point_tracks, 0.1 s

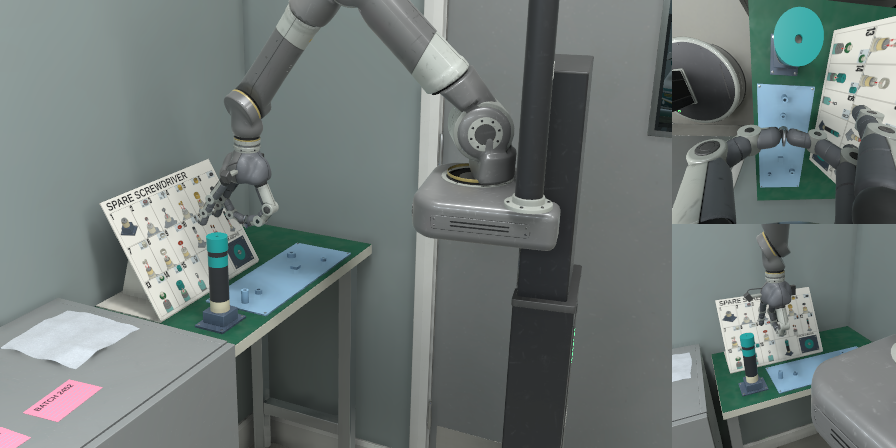R -207 -3 2063, -5 93 36, -89 -21 41, 6, tips 0 -16 158, 30 97 176, 0 13 160, -30 99 175. Base. Camera 899, 0 -94 -34
0: (245.6, 171.9, 2.019)
1: (249.7, 222.8, 2.057)
2: (240.0, 220.4, 2.068)
3: (0.000, -0.016, 0.158)
4: (0.030, 0.097, 0.176)
5: (0.000, 0.013, 0.160)
6: (-0.030, 0.099, 0.175)
base: (0.000, 0.000, 0.000)

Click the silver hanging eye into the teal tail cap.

0: (230.3, 167.4, 1.970)
1: (233.7, 219.4, 2.009)
2: (226.2, 217.5, 2.018)
3: (0.000, -0.012, 0.156)
5: (0.000, 0.007, 0.157)
6: (-0.030, 0.100, 0.175)
